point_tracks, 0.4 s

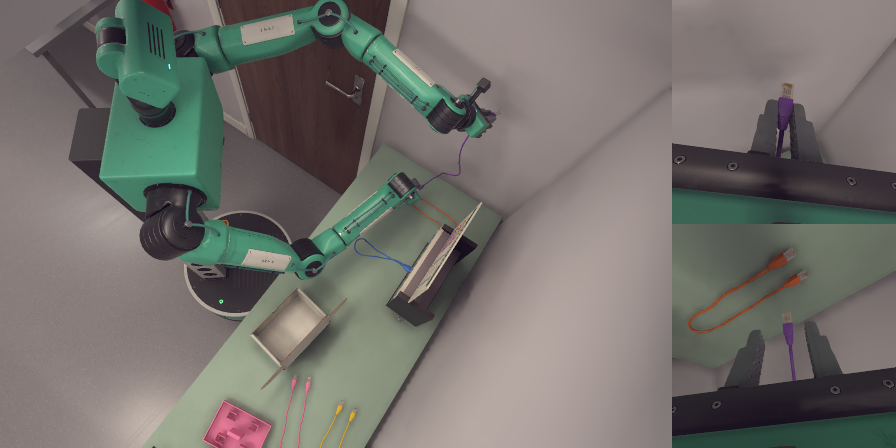R 271 -119 1379, 33 -1 95, -51 -85 16, 40. L 431 -302 1071, 76 -15 63, 42 85 -30, 13. Base. Camera 1396, 4 -36 -93
0: (404.7, 187.8, 1.266)
1: (414.2, 197.1, 1.374)
2: (405.2, 183.4, 1.384)
10: (464.6, 114.9, 0.995)
11: (491.1, 120.4, 1.066)
12: (484.8, 111.5, 1.076)
base: (0.000, 0.000, 0.000)

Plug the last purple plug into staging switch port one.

0: (411.8, 185.1, 1.276)
1: (417.7, 194.7, 1.389)
2: (408.6, 181.2, 1.396)
10: (464.7, 114.9, 0.995)
11: (490.0, 118.7, 1.068)
12: (486.1, 113.2, 1.074)
